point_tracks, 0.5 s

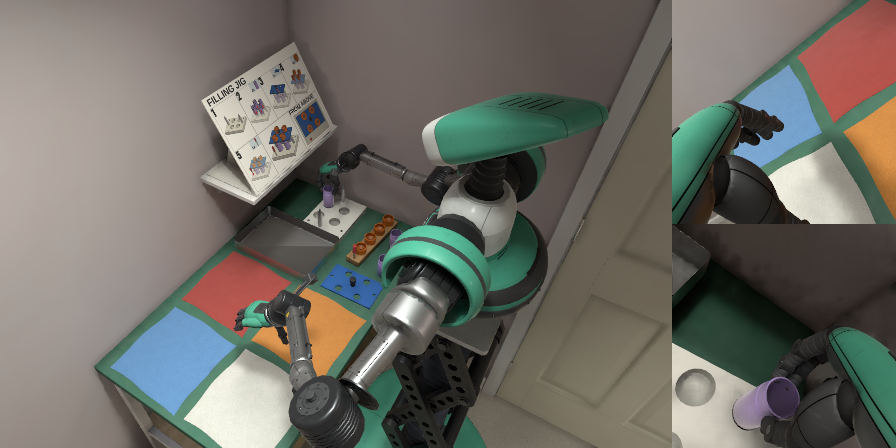R -28 -126 1807, -1 72 69, -82 -41 41, 31, tips 15 23 124, 23 69 126, 6 68 125, -10 43 56, -22 41 51. L -178 268 1250, -1 71 70, 86 36 -36, 96, tips 15 12 123, 21 -106 124, 4 -106 125, -13 -107 122, -28 -104 102. Base. Camera 1273, 1 -71 -70
0: (327.4, 162.1, 1.724)
1: (332.9, 191.2, 1.797)
2: (321.7, 185.9, 1.817)
3: (0.015, 0.023, 0.124)
4: (0.023, 0.069, 0.126)
5: (0.006, 0.068, 0.125)
6: (-0.010, 0.043, 0.056)
7: (-0.022, 0.041, 0.051)
10: (260.1, 300.4, 1.166)
11: (283.7, 339.2, 1.229)
12: (246.7, 319.0, 1.271)
13: (0.015, 0.012, 0.123)
14: (0.021, -0.106, 0.124)
15: (0.004, -0.106, 0.125)
16: (-0.013, -0.107, 0.122)
17: (-0.028, -0.104, 0.102)
base: (0.000, 0.000, 0.000)

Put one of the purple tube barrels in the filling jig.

0: (327.9, 163.3, 1.729)
1: (331.8, 191.5, 1.805)
2: (323.8, 187.7, 1.820)
3: (0.016, 0.036, 0.121)
4: (0.023, 0.063, 0.124)
5: (0.006, 0.062, 0.123)
6: (-0.011, 0.043, 0.055)
7: (-0.021, 0.041, 0.052)
10: (260.1, 300.3, 1.166)
11: (283.7, 339.2, 1.229)
12: (246.7, 318.9, 1.271)
